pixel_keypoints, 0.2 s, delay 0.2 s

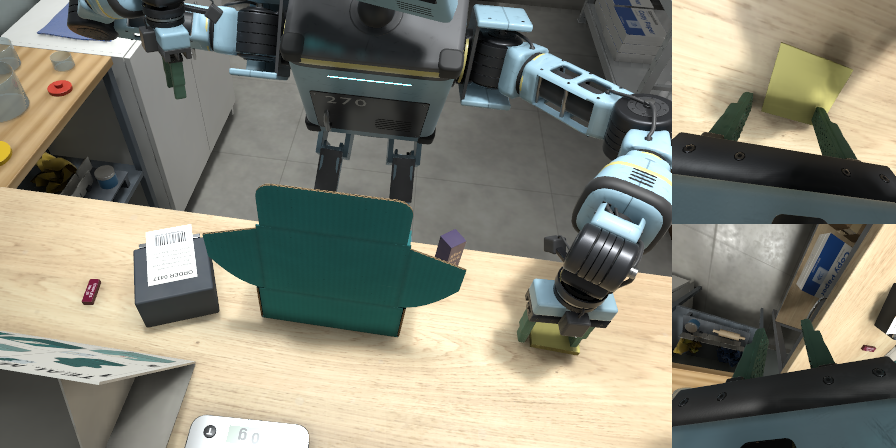R -301 -259 982, -6 75 66, 48 60 -64, 40. L 341 180 838, -1 66 75, 100 8 -5, 72. Base. Camera 765, 3 -65 -76

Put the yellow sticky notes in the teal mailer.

R330198500 L746586486756658486677642490 B500500500
